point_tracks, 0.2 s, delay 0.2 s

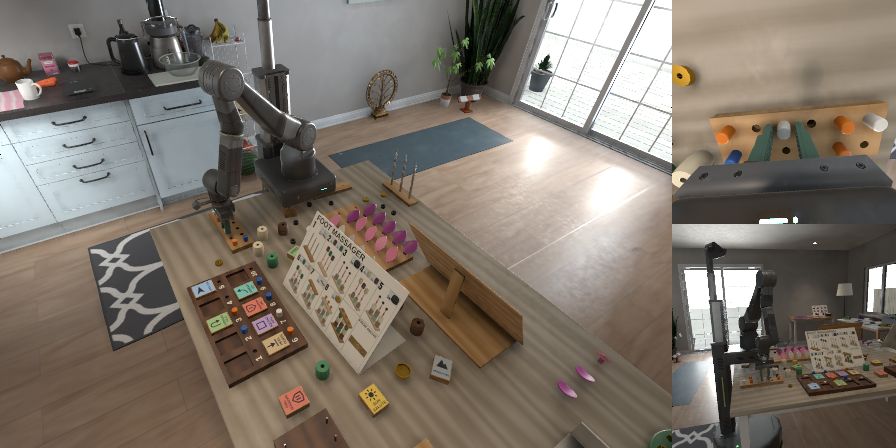R -434 17 1503, -3 76 65, -55 -55 62, 31. Base. Camera 1042, 3 -76 -65
0: (220.1, 203.2, 1.425)
1: (227.6, 230.9, 1.487)
2: (222.9, 223.8, 1.518)
base: (0.000, 0.000, 0.000)

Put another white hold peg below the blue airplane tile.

0: (220.2, 203.2, 1.425)
1: (226.2, 228.8, 1.496)
2: (224.3, 225.9, 1.509)
